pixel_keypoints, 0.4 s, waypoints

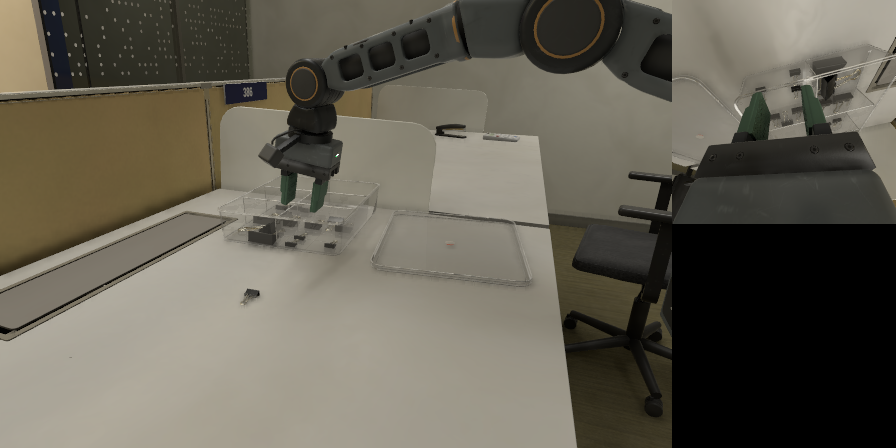R -55 -43 765, -14 90 42, -93 -26 24, 41. Camera 312, 1 -94 -33

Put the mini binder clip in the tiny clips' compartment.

R419416315438548309399536318
